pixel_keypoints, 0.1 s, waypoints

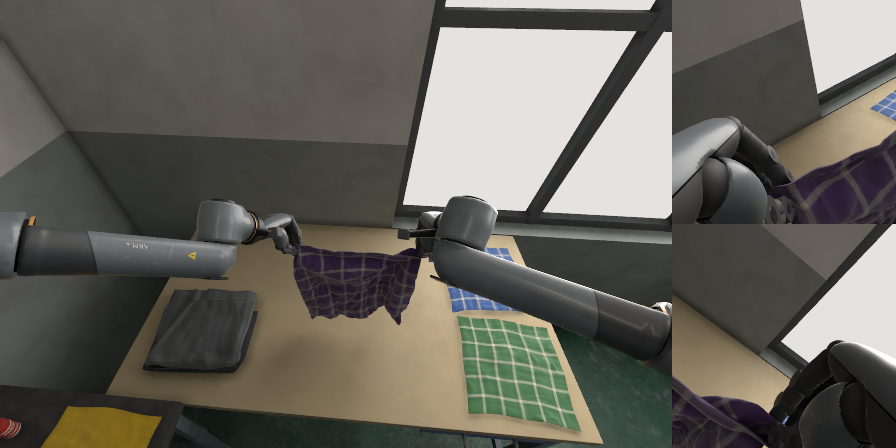R 195 59 670, 0 70 71, 12 -71 70, 0, tips 17 42 122, 24 56 124, 6 58 125, -13 51 121. L -97 62 703, 33 72 61, -22 69 -69, 0, tips 15 -46 121, 24 -56 124, 6 -56 123, -13 -51 121. Base. Head 5 45. Camera 1686, 0 -70 -72

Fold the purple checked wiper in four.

R598486507586549507586539506t503521490i499485493m500490496r500501500 L440476478458539491459529491t505482490i499515494m500506497r500500500 B500500500 E501500
